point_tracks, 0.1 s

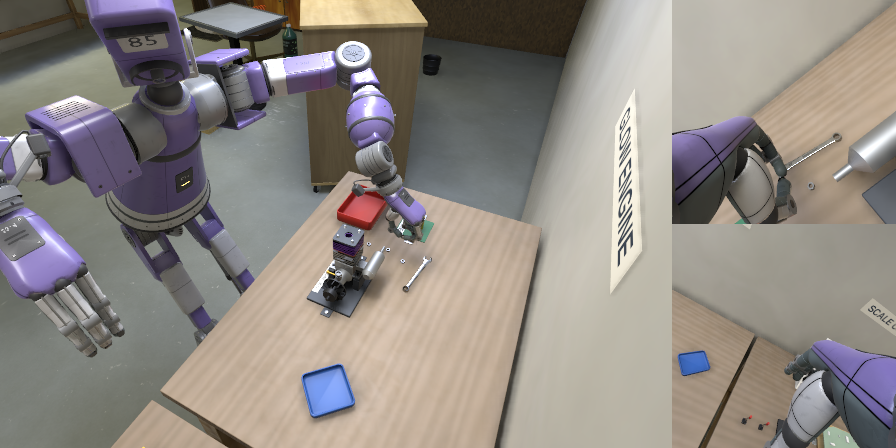R -308 102 499, 1 74 67, 79 41 -46, 96, tips 15 -12 123, 21 106 124, 4 106 125, -13 107 122. L 171 37 1028, 0 73 68, -85 -36 38, 0, tips 17 -35 106, 19 -55 108, 6 -45 63, -10 -43 56. Base. Camera 796, -1 -74 -68
0: (35.5, 235.7, 0.418)
1: (62.5, 283.0, 0.525)
2: (110.1, 330.4, 0.472)
3: (0.015, -0.012, 0.123)
4: (0.021, 0.106, 0.124)
5: (0.004, 0.106, 0.125)
6: (-0.013, 0.107, 0.122)
10: (408.1, 201.6, 0.946)
11: (398.7, 236.3, 1.032)
12: (406.0, 239.2, 1.024)
13: (0.017, -0.035, 0.106)
14: (0.019, -0.055, 0.108)
15: (0.006, -0.045, 0.063)
16: (-0.010, -0.043, 0.056)
base: (0.000, 0.000, 0.000)

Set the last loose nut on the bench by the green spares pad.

0: (35.9, 236.7, 0.418)
1: (62.6, 283.7, 0.526)
2: (110.3, 331.3, 0.473)
10: (413.5, 210.2, 0.976)
11: (404.6, 242.8, 1.063)
12: (410.4, 246.9, 1.051)
13: (0.018, -0.040, 0.104)
14: (0.020, -0.050, 0.105)
16: (-0.010, -0.043, 0.057)
